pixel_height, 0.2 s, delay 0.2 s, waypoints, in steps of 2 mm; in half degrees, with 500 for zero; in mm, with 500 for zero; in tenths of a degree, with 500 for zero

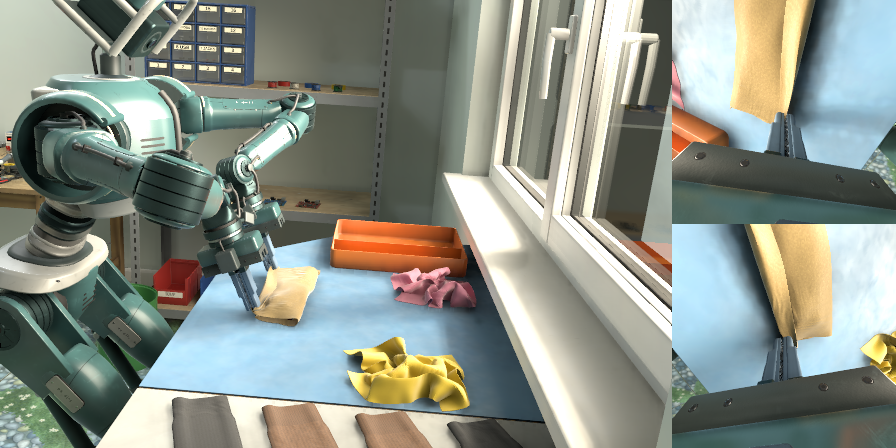R -125 472 1099, 38 92 -3, 92 -38 -10, 2. L -110 471 1305, 38 92 -3, -92 38 9, 2. Base. Camera 1242, 2 28 96, 100 -6 0

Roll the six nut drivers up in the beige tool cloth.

R250304383500500502499 L269265383500500501499 B501500500
